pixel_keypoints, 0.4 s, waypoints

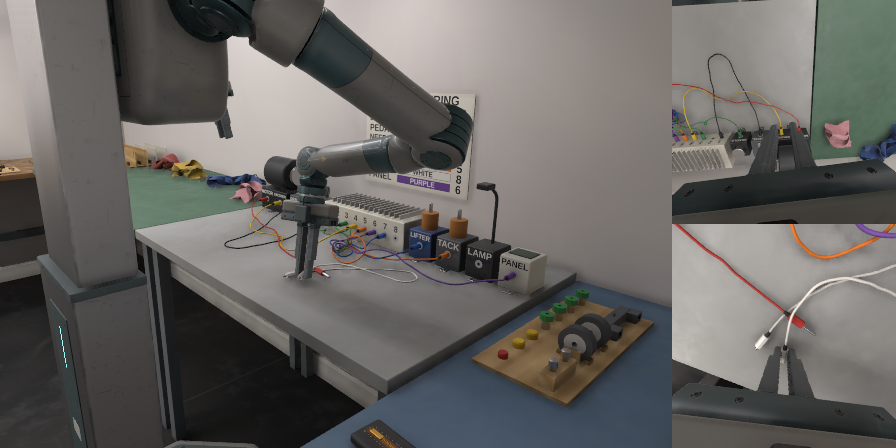R -76 114 1159, -11 99 7, 89 13 -45, 13. L -354 -289 1572, 15 89 43, -73 -19 66, 22. Base. Camera 460, 0 -96 -28

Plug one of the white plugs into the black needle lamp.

R496459493491536475500537487 B500500500
